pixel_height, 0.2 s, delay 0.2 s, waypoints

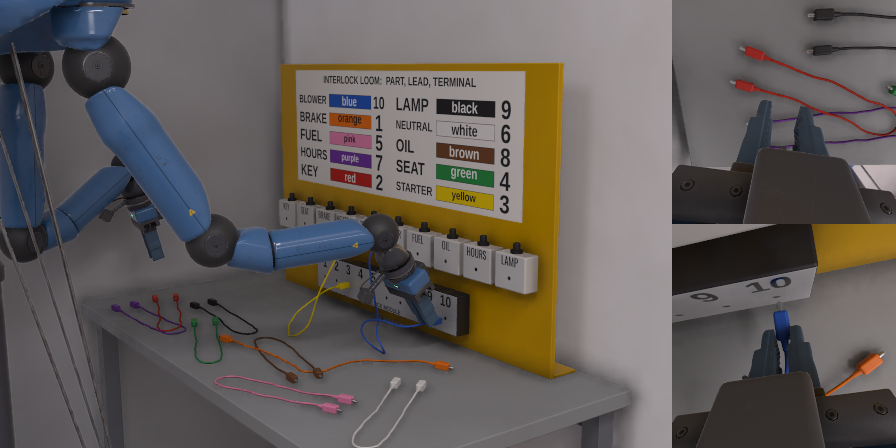R 177 520 1751, 44 84 30, 56 1 -83, 13. L -444 460 2129, 23 97 10, 41 0 -91, 24. Base. Camera 596, 0 18 98, 100 2 0

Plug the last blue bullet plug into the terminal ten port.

R433315076499500501487 L155253135 B500500500
